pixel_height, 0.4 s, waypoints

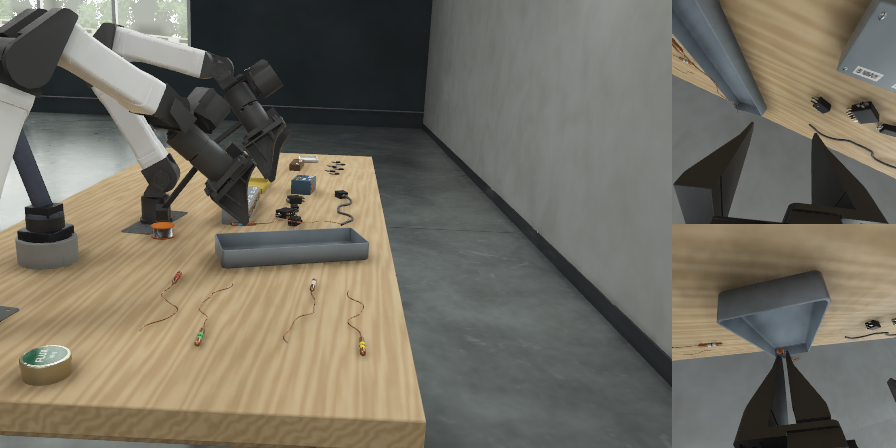R -161 301 1106, 70 68 22, -30 0 95, 7. L -136 256 1312, 59 76 -26, 5 29 96, 75. Camera 377, 1 26 96, 100 -4 0

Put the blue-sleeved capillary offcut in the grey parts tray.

R244220071502500499493
